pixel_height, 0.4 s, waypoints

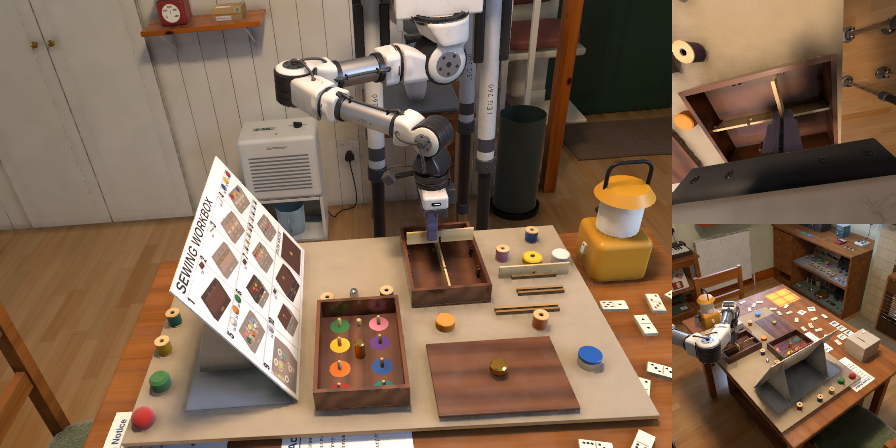R 139 690 962, 0 100 0, -1 0 100, 3. Base. Camera 789, -5 56 83, 100 9 0

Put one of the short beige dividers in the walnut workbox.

R430233094500501500497 B500500500
